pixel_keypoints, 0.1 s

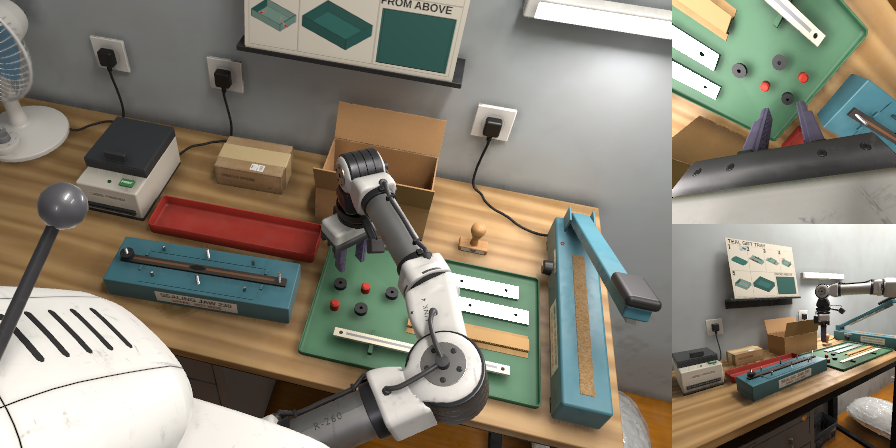R 27 66 1073, -5 67 74, -82 39 -41, 36. Base. Camera 945, 5 -67 -74

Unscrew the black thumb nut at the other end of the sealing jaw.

R486474491498536487469545496 B500500500
